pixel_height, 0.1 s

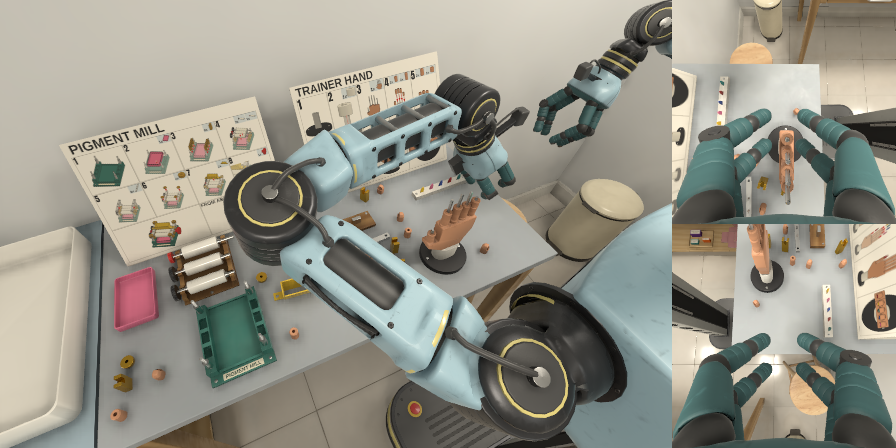R 444 440 579, -46 87 -20, -40 0 92, 26, tips 18 -21 131, 19 21 131, -19 21 131, -19 -21 131. L 272 447 451, 47 86 20, 39 0 -92, 26, tips 19 21 131, 19 -21 131, -19 -21 131, -19 21 131. Base. Camera 676, -3 79 62, 100 3 0

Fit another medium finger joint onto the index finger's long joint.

R551132237500500500500t500500500i500500500m500500500r500500500 L465166251500500500499t500499500i500500500m500500500r500500500 B500500500
